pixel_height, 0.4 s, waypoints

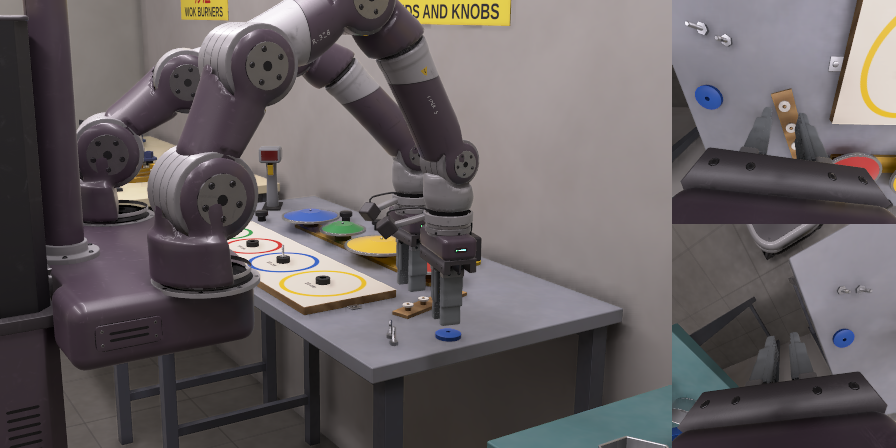R 157 427 1213, 0 100 1, -26 -1 97, 19. L 126 452 1451, 0 100 0, -35 0 94, 34. Base. Camera 512, 0 24 97, 100 1 0

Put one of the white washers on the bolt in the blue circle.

R444312084499500500500 L410298026500500499500 B500500500
